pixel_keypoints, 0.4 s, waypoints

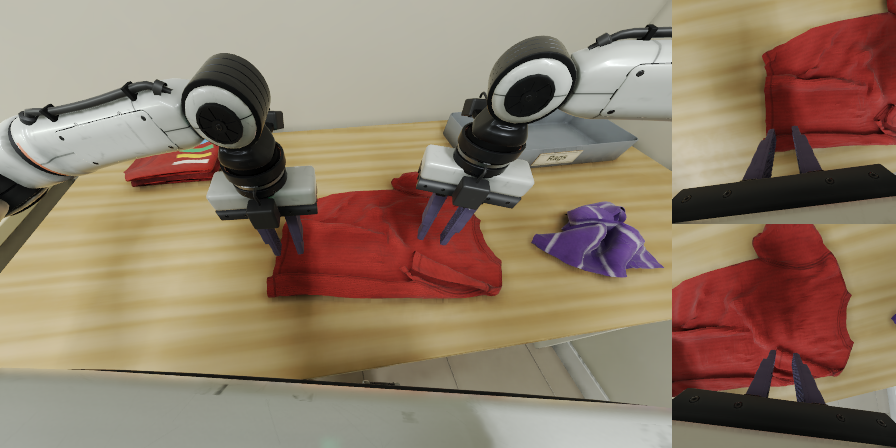R 183 19 427, -1 60 80, 96 23 -17, 30. L -86 41 416, 3 57 82, 100 -7 1, 30. Base. Head 3 53. Camera 436, 0 -61 -80

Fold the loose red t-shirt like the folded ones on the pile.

R622449498581513501609524494 L405499439443561448414562448 B500500500 E500499
